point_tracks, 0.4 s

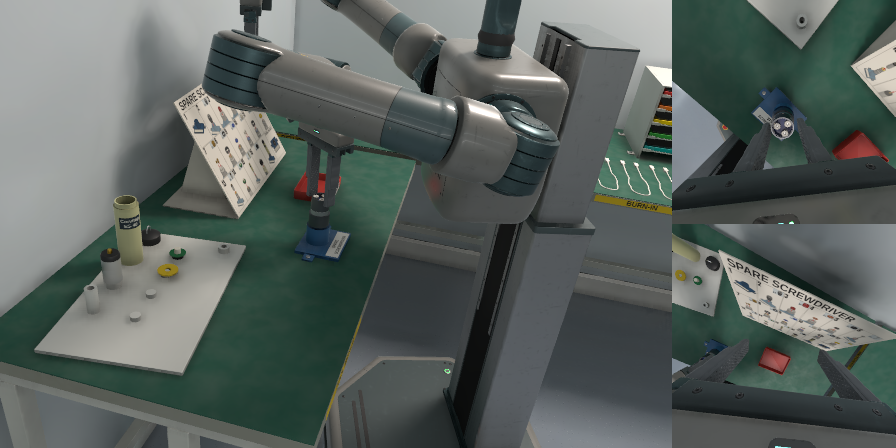R -202 -386 1413, -8 87 49, -7 -50 87, 128. L -33 -62 1288, -8 87 49, -64 -43 64, 49. Camera 701, 8 -87 -49
0: (250.9, 8.4, 1.354)
1: (248.6, 69.5, 1.349)
2: (251.9, 53.3, 1.477)
10: (323.9, 142.8, 1.229)
11: (310.0, 188.2, 1.310)
12: (329.7, 200.6, 1.266)

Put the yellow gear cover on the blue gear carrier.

0: (251.1, 8.4, 1.354)
1: (248.7, 69.5, 1.349)
2: (251.9, 53.2, 1.477)
10: (320.3, 134.5, 1.214)
11: (306.6, 180.9, 1.295)
12: (326.4, 193.3, 1.251)
